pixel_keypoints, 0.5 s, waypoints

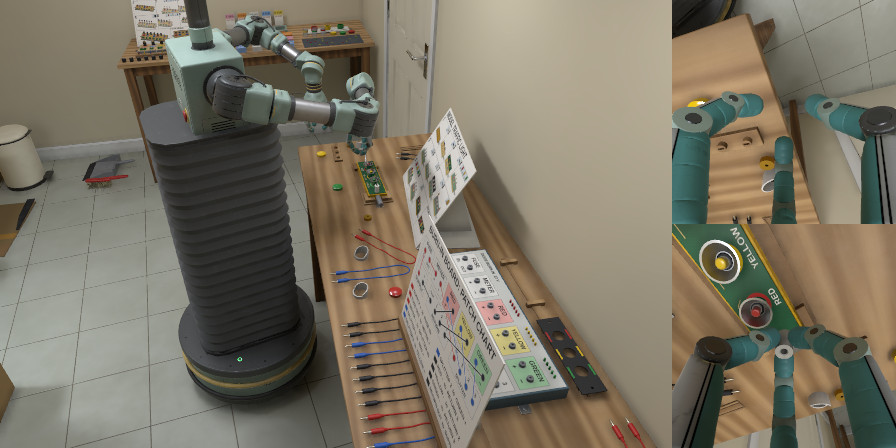R 91 -265 1938, 4 81 58, -63 -43 65, 10, tips 0 -12 146, 11 6 146, -13 7 146. L -77 -391 2160, 4 81 58, -38 -53 76, 41, tips 0 29 147, 25 -14 146, -25 -14 146. Base. Camera 1016, -4 -81 -58

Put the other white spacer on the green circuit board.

R528336508530384509526380506t500505498i493496496m506497497 L478310500t500500500i500500500m500500500 B500500500
